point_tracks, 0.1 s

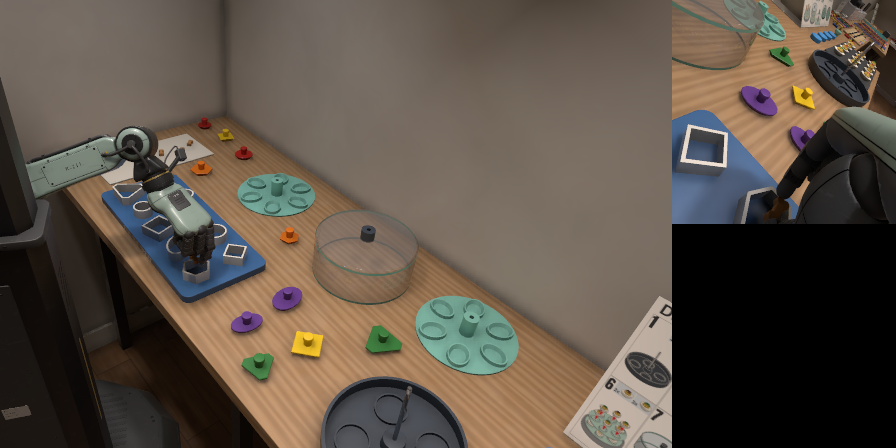R -312 64 1117, -10 81 58, 82 40 -41, 11, tips 20 36 148, 20 79 150, 8 54 75, -14 52 68. Base. Camera 812, 10 -81 -58
0: (190.0, 207.3, 1.047)
1: (188.7, 249.2, 1.124)
2: (198.6, 255.2, 1.111)
3: (0.020, 0.036, 0.148)
4: (0.020, 0.079, 0.150)
5: (0.008, 0.054, 0.075)
6: (-0.014, 0.052, 0.068)
base: (0.000, 0.000, 0.000)

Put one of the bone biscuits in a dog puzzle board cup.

0: (190.6, 210.9, 1.049)
1: (191.0, 254.0, 1.122)
2: (197.2, 257.9, 1.114)
3: (0.021, 0.046, 0.146)
4: (0.021, 0.070, 0.147)
